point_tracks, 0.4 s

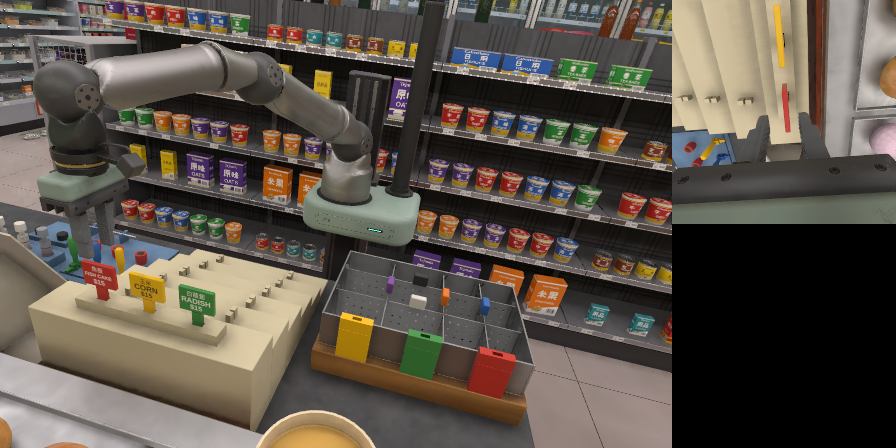R -366 30 620, -11 89 44, -24 41 -88, 32. Base. Camera 548, 11 -89 -43
0: (82.7, 167.8, 0.567)
1: (108.1, 235.2, 0.642)
2: (82.3, 250.3, 0.597)
base: (0.000, 0.000, 0.000)

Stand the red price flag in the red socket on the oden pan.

0: (80.0, 174.4, 0.569)
1: (105.2, 240.8, 0.644)
2: (79.2, 256.3, 0.598)
